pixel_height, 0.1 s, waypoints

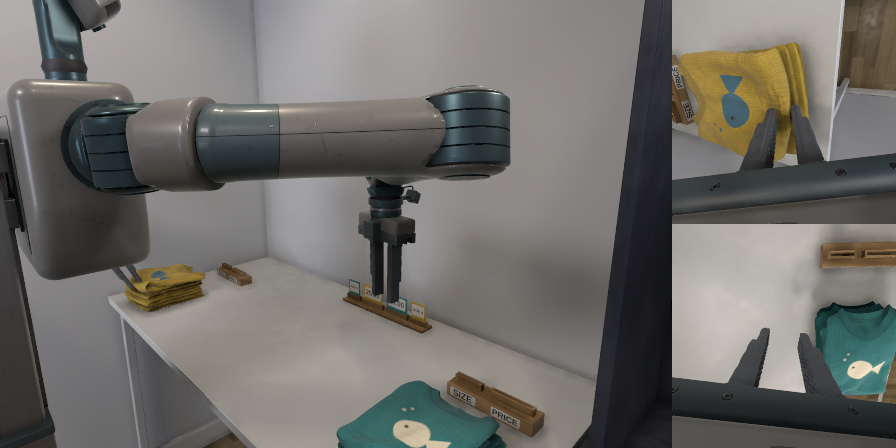R 96 343 849, 0 100 0, 53 0 -85, 40. L -683 491 1356, 30 90 33, -60 45 -67, 21. Base. Camera 582, 0 22 98, 100 2 0

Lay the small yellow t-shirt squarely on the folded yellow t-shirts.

R384292239500501500500 L129281093500501500500 B500500500
